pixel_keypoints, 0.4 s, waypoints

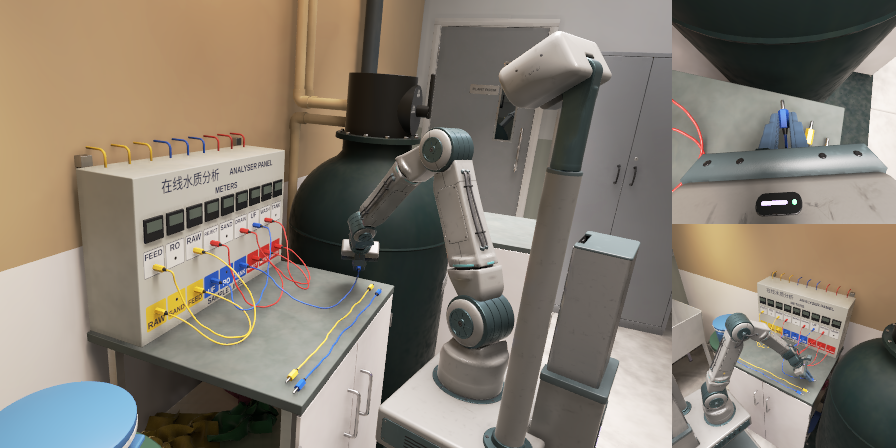R 74 136 1481, 0 58 82, 100 8 -6, 14. Base. Camera 605, 7 -96 -28

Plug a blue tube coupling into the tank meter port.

R514479507501514498507513504 B500500500
